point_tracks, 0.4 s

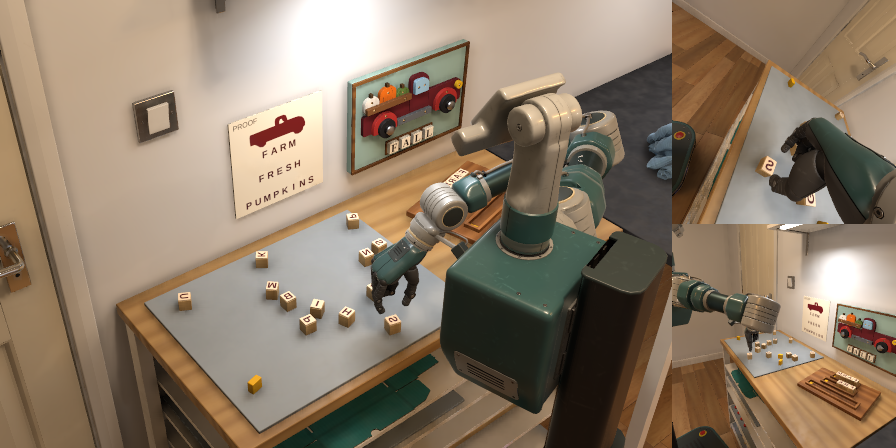R 113 157 1699, 0 79 61, -91 25 -32, 23, tips 15 20 124, 15 73 126, 6 43 74, -10 40 66, -21 39 60. Base. Camera 1220, 0 -80 -60
0: (395.0, 255.8, 1.626)
1: (402.3, 300.1, 1.706)
2: (382.8, 306.2, 1.692)
3: (0.015, 0.020, 0.124)
4: (0.015, 0.073, 0.126)
5: (0.006, 0.043, 0.074)
6: (-0.010, 0.040, 0.066)
7: (-0.021, 0.039, 0.060)
base: (0.000, 0.000, 0.000)

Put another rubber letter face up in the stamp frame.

0: (394.8, 259.3, 1.630)
1: (402.2, 303.4, 1.709)
2: (382.6, 309.6, 1.696)
